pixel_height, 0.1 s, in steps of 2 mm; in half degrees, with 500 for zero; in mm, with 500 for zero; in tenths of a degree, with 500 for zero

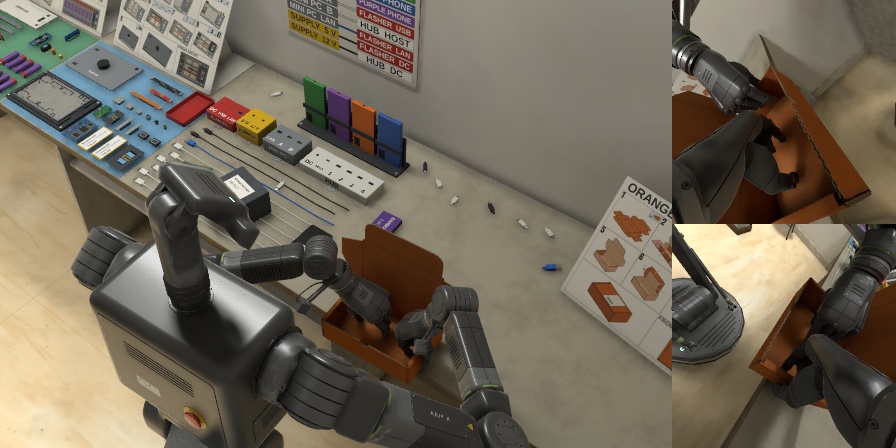R 121 1490 1002, 17 98 -11, -80 20 56, 7, tips 16 30 125, 16 57 124, 7 47 61, -10 43 56, -22 42 51. L 30 1502 1094, 15 97 19, -81 1 58, 33, tips 12 -12 124, 15 -77 125, 6 -43 73, -10 -41 65, -21 -40 58. Base. Camera 2299, -2 73 68, 100 3 0

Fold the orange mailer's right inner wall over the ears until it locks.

R419351416508500512509t500492500i499511501m500498506r500500503l500499501 L371330391498501501496t503496500i501498500m500500499r500500500l500500500 B500500500
